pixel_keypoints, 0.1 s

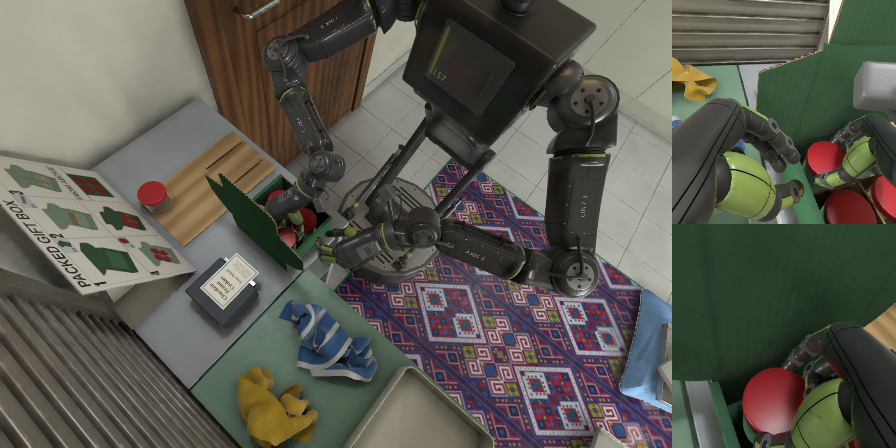R -134 33 838, -6 75 66, -99 3 -13, 41, tips 15 8 124, 15 83 125, 6 45 63, -10 43 56, -22 42 51. L -23 33 763, -60 -16 78, 65 -67 36, 13, tips 15 -33 125, 24 -61 126, 6 -61 126, -10 -41 66, -22 -39 60. Base. Camera 872, 10 -39 -91

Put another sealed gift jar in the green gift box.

R444465516455521513437521515t503516499i501484499m500500500r500499500l501500500 L524538499495511501483529498i500500500m500499500r500500499l500500500
